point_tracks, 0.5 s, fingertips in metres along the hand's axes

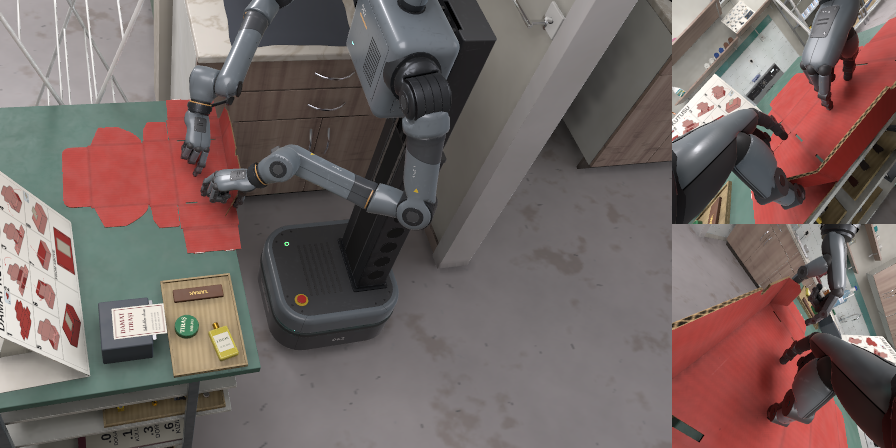R -398 -176 1991, -48 61 63, 25 78 -57, 40, tips 13 10 124, 27 89 125, 6 44 74, -13 40 65. L -301 -64 1892, -38 61 69, 92 24 29, 47, tips 17 -3 122, 27 -89 124, 6 -44 75, -13 -40 67. Base. Camera 1580, 20 -57 -79
0: (205.8, 128.3, 1.916)
1: (188.1, 150.7, 2.009)
2: (191.1, 166.8, 1.974)
3 thumb: (0.013, 0.010, 0.124)
4 index: (0.027, 0.089, 0.125)
5 middle: (0.006, 0.044, 0.074)
6 ring: (-0.013, 0.040, 0.065)
10: (232.2, 167.7, 1.809)
11: (231.6, 201.5, 1.902)
12: (206.6, 195.1, 1.882)
13 thumb: (0.017, -0.003, 0.122)
14 index: (0.027, -0.089, 0.124)
15 middle: (0.006, -0.044, 0.075)
16 ring: (-0.013, -0.040, 0.067)
base: (0.000, 0.000, 0.000)

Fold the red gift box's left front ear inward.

0: (205.1, 131.0, 1.929)
1: (187.8, 151.6, 2.026)
2: (191.2, 170.2, 1.987)
3 thumb: (0.017, 0.002, 0.124)
4 index: (0.027, 0.092, 0.125)
5 middle: (0.006, 0.044, 0.073)
6 ring: (-0.013, 0.040, 0.066)
10: (215.7, 155.5, 1.816)
11: (223.0, 185.9, 1.918)
12: (197.7, 185.3, 1.899)
13 thumb: (0.017, -0.004, 0.122)
